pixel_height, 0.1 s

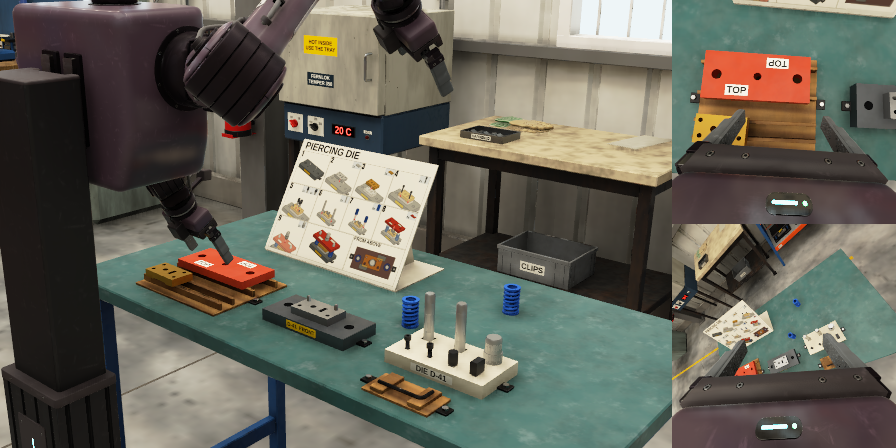R 136 168 1304, 35 72 60, 47 42 -78, 110. L -272 612 1697, 34 86 37, 73 1 -68, 110. Base. Camera 724, 0 31 95, 100 0 0

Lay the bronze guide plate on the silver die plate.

R422065557 L187246108500500499500 B500500500
